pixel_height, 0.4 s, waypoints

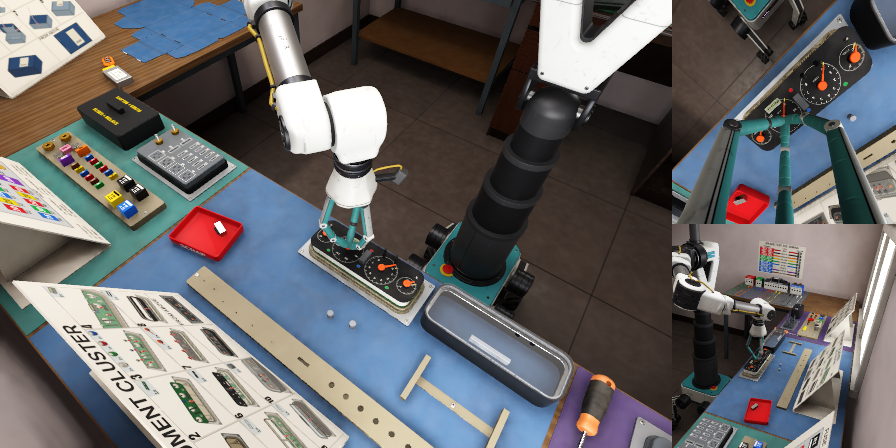R 26 611 437, 0 100 0, -35 0 -94, 0, tips 0 -4 199, 5 3 200, -3 4 200. Base. Camera 684, 0 79 62, 100 0 0

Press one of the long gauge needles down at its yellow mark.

R348242069500500500500t500504498i493497497m506495497 B500500500
